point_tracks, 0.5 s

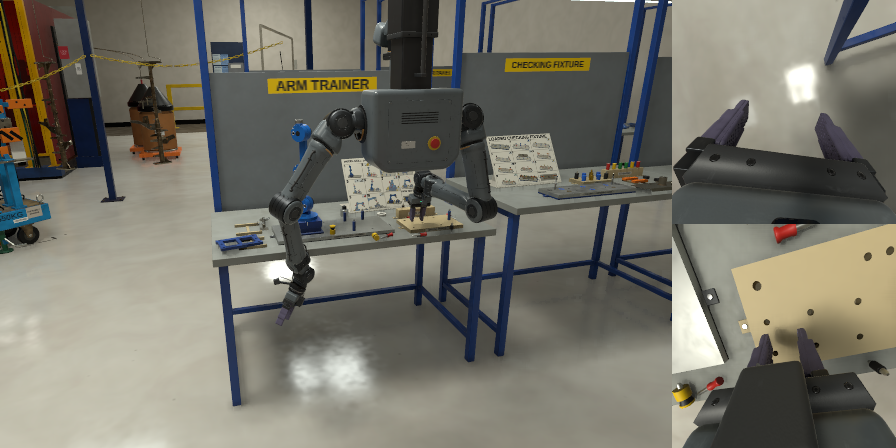R 379 -29 2144, -4 83 56, 98 -8 20, 37. L -215 386 1855, -41 91 9, 16 -3 99, 94. Base. Camera 1456, -2 -95 -31
0: (419.3, 194.8, 2.077)
1: (409.8, 217.3, 2.138)
2: (421.3, 216.3, 2.150)
10: (294.1, 291.5, 1.844)
11: (286.0, 314.7, 1.912)
12: (278.3, 321.2, 1.799)
base: (0.000, 0.000, 0.000)

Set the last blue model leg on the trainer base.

0: (440.2, 187.1, 2.097)
1: (432.3, 208.4, 2.172)
2: (444.6, 208.6, 2.164)
10: (294.1, 291.4, 1.844)
11: (286.0, 314.6, 1.912)
12: (278.3, 321.1, 1.799)
